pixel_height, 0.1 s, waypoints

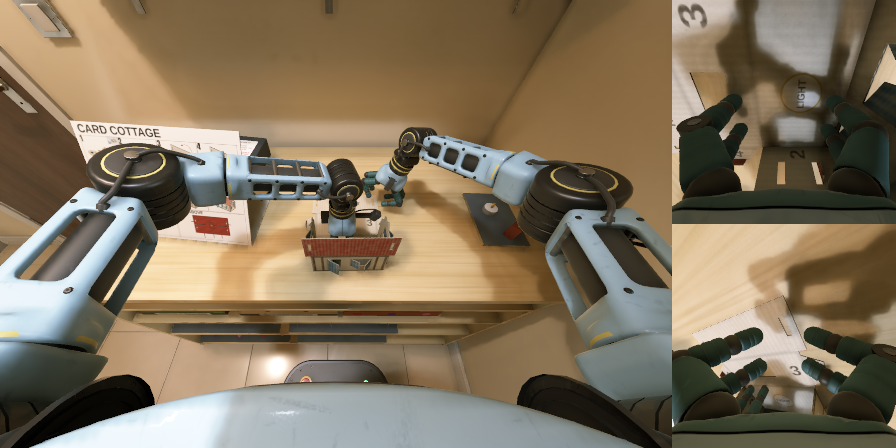R 125 527 479, -32 95 4, 87 31 -39, 35, tips 19 -26 110, 19 25 111, -19 26 110, -19 -26 110. L 14 528 324, 0 100 0, 1 0 -100, 87, tips 18 52 131, 19 -51 131, -19 -51 131, -19 52 131. Base. Head 0 54. Camera 556, 0 81 59, 100 0 0

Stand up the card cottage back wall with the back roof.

R374200012509486496499t500500500i500500500m500500500r500500500 L340240028499499500501t500500500i500500500m500500500r500500500 B500500500 E497497
